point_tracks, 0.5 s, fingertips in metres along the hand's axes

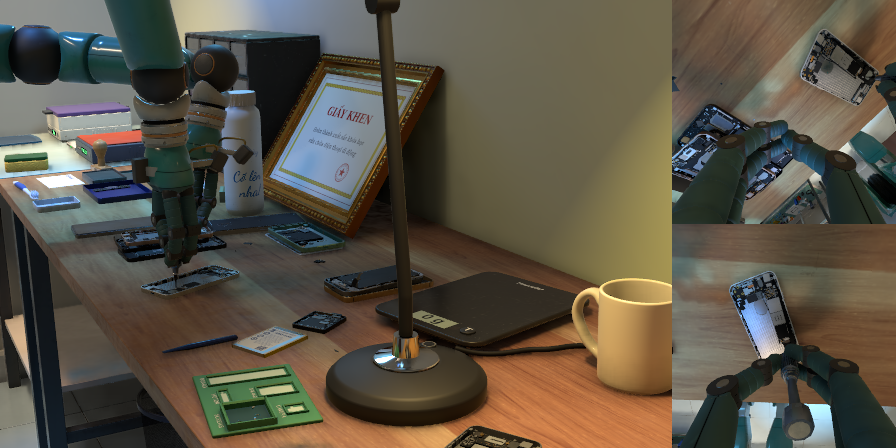R -216 38 1238, 3 97 25, 53 20 -83, 3, tips 0 -9 145, 12 9 146, -12 13 145. L -223 0 1384, -18 98 1, -34 -5 -94, 0, tips 0 6 145, 12 -4 146, -12 -3 146. Base. Camera 391, -2 -97 -25
0: (166.1, 163.2, 1.208)
1: (170.0, 249.7, 1.248)
2: (176.6, 253.5, 1.229)
3 thumb: (0.000, -0.009, 0.145)
4 index: (0.012, 0.009, 0.146)
5 middle: (-0.012, 0.013, 0.145)
10: (199.9, 143.6, 1.383)
11: (182.1, 222.4, 1.375)
12: (188.7, 223.1, 1.393)
13 thumb: (0.000, 0.006, 0.145)
14 index: (0.012, -0.004, 0.146)
15 middle: (-0.012, -0.003, 0.146)
base: (0.000, 0.000, 0.000)

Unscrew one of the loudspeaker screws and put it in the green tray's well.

0: (165.6, 161.4, 1.208)
1: (169.9, 248.2, 1.246)
2: (175.7, 251.5, 1.230)
3 thumb: (0.000, 0.005, 0.138)
4 index: (0.012, 0.005, 0.144)
5 middle: (-0.012, -0.005, 0.137)
10: (199.8, 143.7, 1.383)
11: (182.0, 222.5, 1.375)
12: (188.6, 223.2, 1.393)
13 thumb: (0.000, 0.004, 0.144)
14 index: (0.012, -0.002, 0.145)
15 middle: (-0.012, -0.002, 0.146)
